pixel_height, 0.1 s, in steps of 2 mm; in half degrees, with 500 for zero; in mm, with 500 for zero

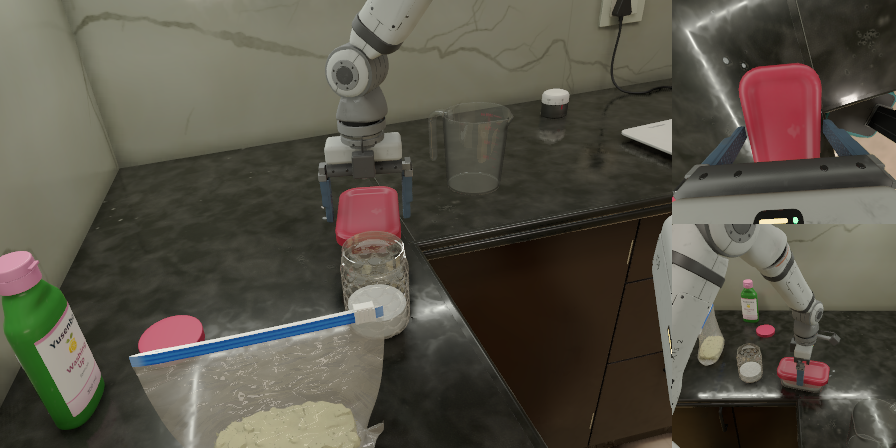R 12 380 698, 0 100 0, 100 0 -6, 110. Camera 1286, -5 50 87, 99 10 0

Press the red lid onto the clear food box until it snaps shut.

R367202460500500500500
